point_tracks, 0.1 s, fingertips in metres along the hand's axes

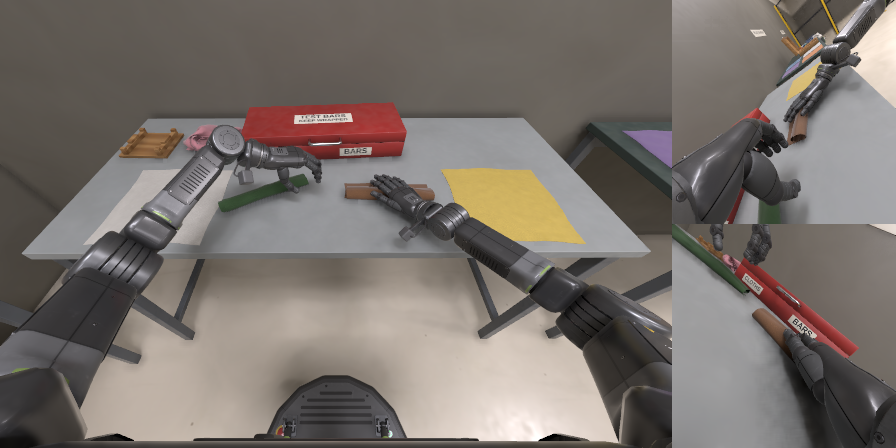R 159 -44 781, -24 25 94, -44 -89 12, 28, tips 55 104 74, 27 142 99, 5 153 102, -18 145 98, -40 123 85. L -81 -111 687, 33 50 80, -88 47 7, 50, tips 15 -14 124, 21 -79 125, 4 -80 125, -13 -80 122, -27 -82 109. Base. Head 0 49. Camera 1395, 0 -64 -77
0: (405.5, 195.4, 0.669)
1: (389.8, 215.7, 0.778)
2: (382.5, 202.1, 0.784)
3 thumb: (0.055, 0.104, 0.074)
4 index: (0.027, 0.142, 0.099)
5 middle: (0.005, 0.153, 0.102)
6 ring: (-0.018, 0.145, 0.098)
7 little: (-0.040, 0.123, 0.085)
10: (283.9, 150.5, 0.591)
11: (294.2, 188.8, 0.689)
12: (316.5, 176.5, 0.685)
13 thumb: (0.015, -0.014, 0.124)
14 index: (0.021, -0.079, 0.125)
15 middle: (0.004, -0.080, 0.125)
16 ring: (-0.013, -0.080, 0.122)
17 little: (-0.027, -0.082, 0.109)
base: (0.000, 0.000, 0.000)
head: (0.000, 0.849)

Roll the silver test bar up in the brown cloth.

0: (405.4, 195.3, 0.668)
1: (389.8, 215.9, 0.778)
2: (382.4, 201.8, 0.784)
3 thumb: (0.056, 0.103, 0.074)
4 index: (0.027, 0.143, 0.097)
5 middle: (0.005, 0.154, 0.101)
7 little: (-0.039, 0.123, 0.085)
10: (283.9, 150.5, 0.591)
11: (294.2, 188.7, 0.689)
12: (316.5, 176.6, 0.684)
13 thumb: (0.015, -0.015, 0.124)
15 middle: (0.004, -0.079, 0.125)
